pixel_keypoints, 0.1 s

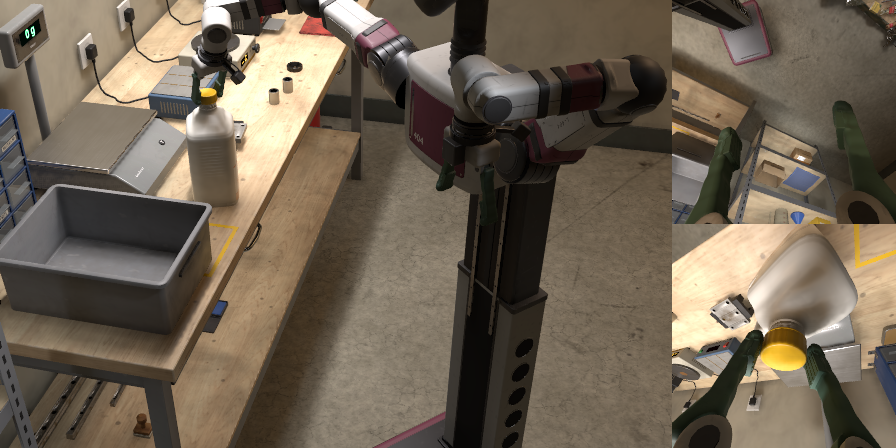R -312 -316 2238, -20 61 77, -78 38 -51, 46. L 209 -39 1479, 1 81 59, 52 50 -69, 100. Camera 1340, -1 -81 -59

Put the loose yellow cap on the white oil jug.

R376253501381301500362313502 L634366500
